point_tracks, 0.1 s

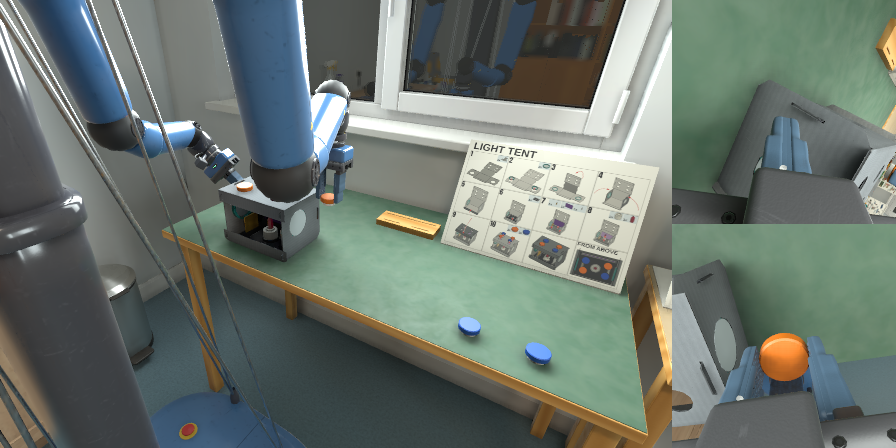R -16 -71 890, -4 89 45, 86 26 -44, 40. L -272 -103 1107, 68 70 21, 70 -55 -45, 0. Base. Camera 528, 2 -88 -47
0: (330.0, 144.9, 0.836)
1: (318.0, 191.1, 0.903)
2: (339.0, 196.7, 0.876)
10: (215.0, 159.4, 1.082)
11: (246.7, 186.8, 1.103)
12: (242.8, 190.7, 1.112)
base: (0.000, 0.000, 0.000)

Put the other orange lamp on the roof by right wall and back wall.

0: (314.4, 136.0, 0.861)
1: (305.9, 181.9, 0.926)
2: (322.5, 186.2, 0.904)
10: (214.9, 159.4, 1.082)
11: (246.7, 186.8, 1.103)
12: (242.8, 190.7, 1.112)
